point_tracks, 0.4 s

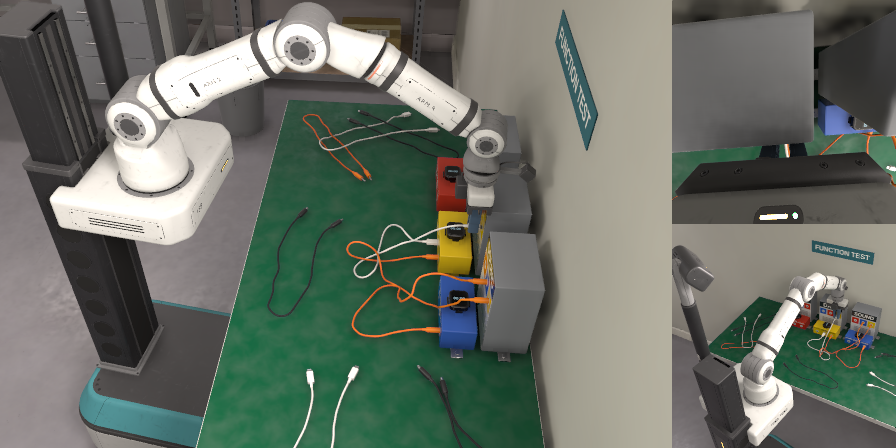R 282 0 1418, 2 74 68, -10 68 -73, 11. Base. Camera 1090, 0 -73 -68
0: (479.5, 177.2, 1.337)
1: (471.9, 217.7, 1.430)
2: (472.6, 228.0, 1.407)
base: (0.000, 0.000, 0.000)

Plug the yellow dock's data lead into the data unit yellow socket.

0: (483.9, 177.5, 1.337)
1: (477.7, 219.8, 1.425)
2: (478.3, 226.5, 1.411)
